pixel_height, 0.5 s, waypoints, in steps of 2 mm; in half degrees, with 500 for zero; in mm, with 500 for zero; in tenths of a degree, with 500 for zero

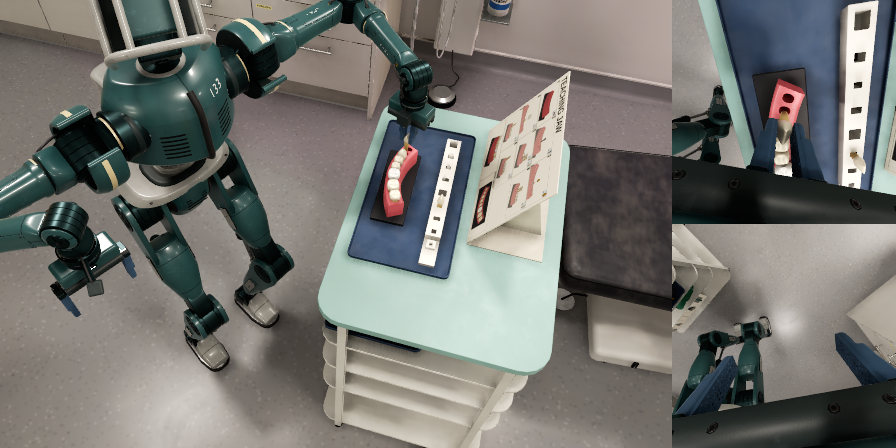R -425 1010 570, 0 100 0, -72 0 -69, 110. L 203 1170 1125, 1 100 1, 81 0 -59, 16. Base. Camera 2122, 1 81 58, 100 -1 0

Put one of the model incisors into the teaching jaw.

R102289556 L406141467499499501484 B500500500
